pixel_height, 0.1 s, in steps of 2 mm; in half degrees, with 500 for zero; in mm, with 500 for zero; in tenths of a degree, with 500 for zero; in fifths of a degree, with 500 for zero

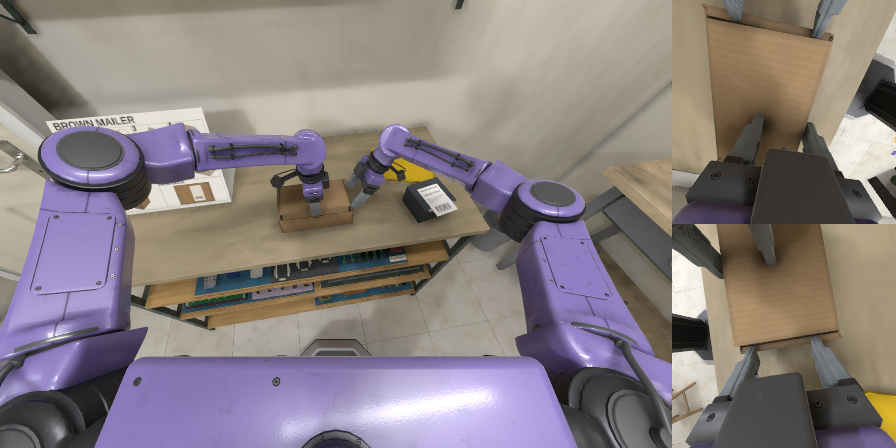R 55 564 478, -46 88 -8, -17 0 99, 74. L -66 546 427, -1 100 5, 17 5 -98, 56. Base. Head 0 57. Camera 1495, 0 84 54, 100 0 0

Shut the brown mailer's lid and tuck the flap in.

R352195460500499498501 L314205467483500497500 B500500500 E501499
